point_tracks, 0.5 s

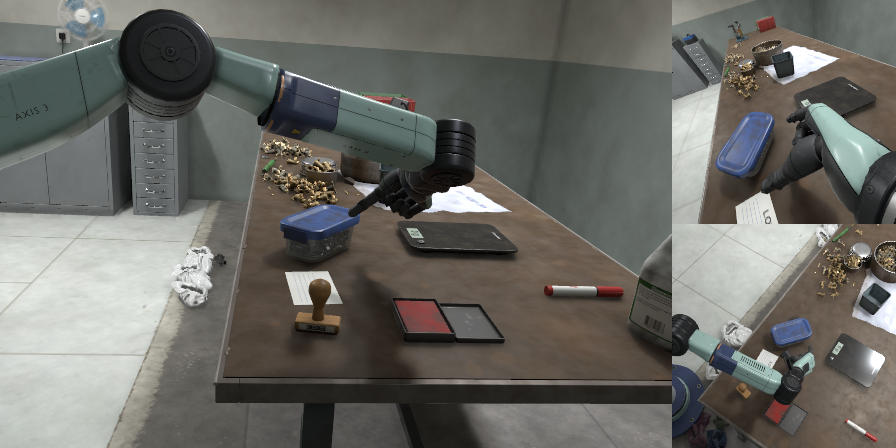R 62 -33 987, -69 48 54, 52 -21 83, 72, tips 15 -12 123, 16 106 124, 6 43 74, -10 40 66, -21 39 60. Camera 393, 7 -95 -31
0: (424.6, 167.1, 0.922)
1: (358.1, 209.0, 0.949)
2: (382.8, 199.6, 1.026)
3: (0.015, -0.012, 0.123)
4: (0.016, 0.106, 0.124)
5: (0.006, 0.043, 0.074)
6: (-0.010, 0.040, 0.066)
7: (-0.021, 0.039, 0.060)

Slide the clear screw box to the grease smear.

0: (425.3, 162.9, 0.915)
1: (358.3, 205.3, 0.942)
2: (383.0, 196.1, 1.018)
3: (0.016, -0.013, 0.123)
5: (0.006, 0.044, 0.074)
7: (-0.021, 0.039, 0.059)
